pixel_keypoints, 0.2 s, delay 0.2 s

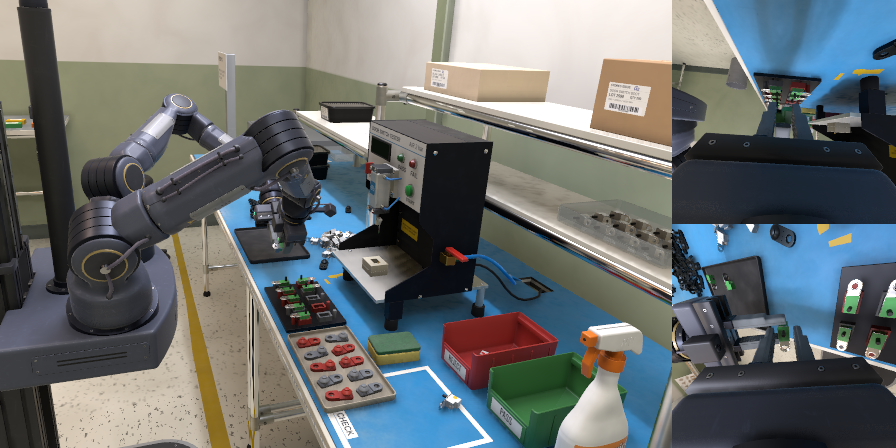R -130 51 1375, -24 58 78, 26 81 -53, 26. L -138 58 1398, 24 84 -48, 94 -8 34, 21. Base. Camera 622, 5 -94 -34

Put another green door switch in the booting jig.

R457487501448523496449533506 L438475500457531502436534498 B500500500
